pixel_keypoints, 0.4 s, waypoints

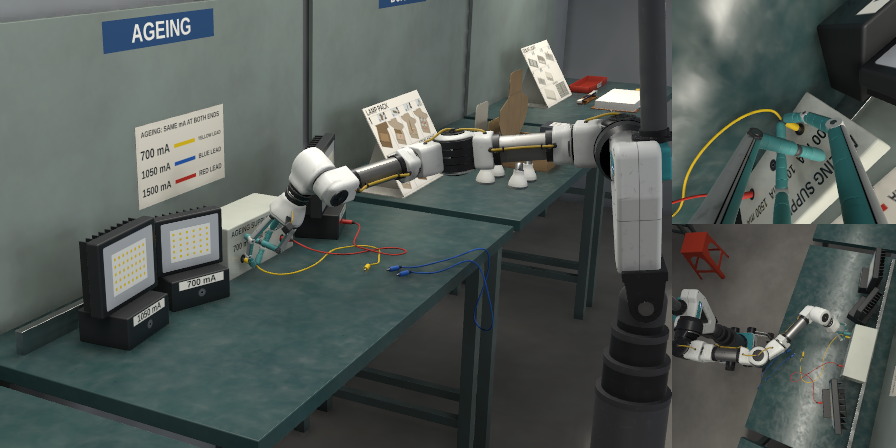R -191 92 2275, -49 74 46, -76 -62 19, 32, tips 0 53 154, 7 1 199, -7 -1 198. Base. Camera 811, 1 -95 -30

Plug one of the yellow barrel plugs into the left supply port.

R439496502427565502406539503t500500501i475499490m524500491 B500500500
